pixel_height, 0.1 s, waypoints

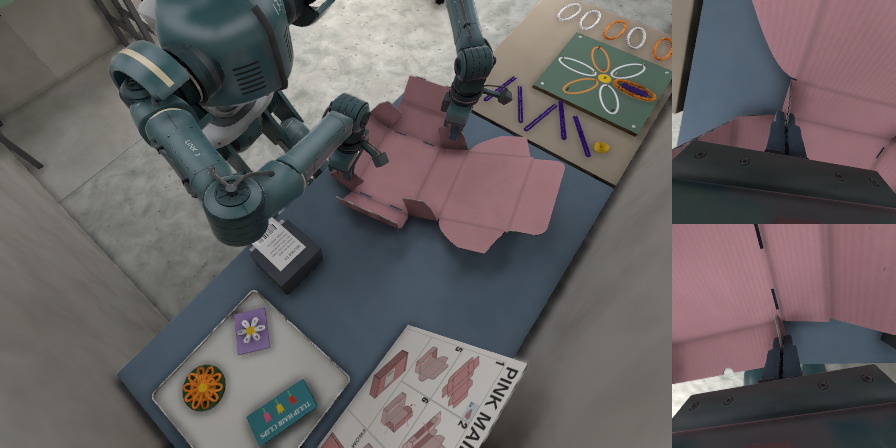R 5 712 484, -2 100 0, -46 0 -89, 2. L 282 713 603, 7 100 -3, -46 0 -89, 2. Base. Camera 782, -3 90 44, 100 4 0

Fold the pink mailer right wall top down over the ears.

R351174071509501515498 L451132070494500488498 B500500500
